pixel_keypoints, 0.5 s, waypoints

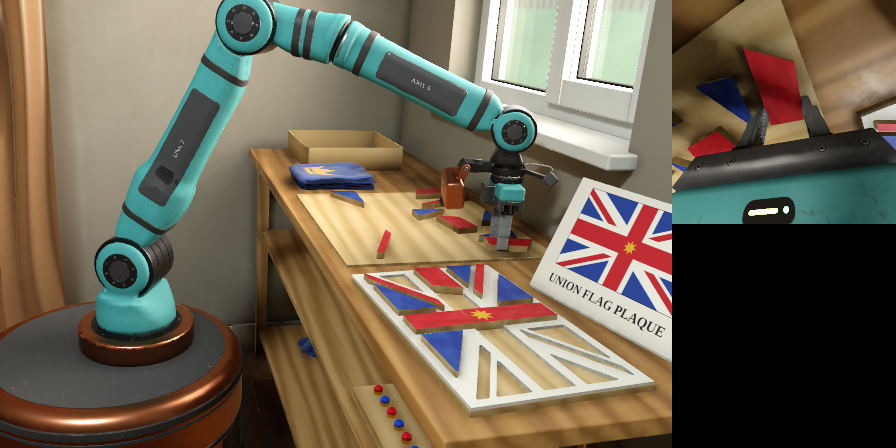R 327 31 1370, -5 95 30, 2 30 -95, 46. Camera 1202, 5 -95 -30

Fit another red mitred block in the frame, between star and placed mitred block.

R667414454650499452667511460
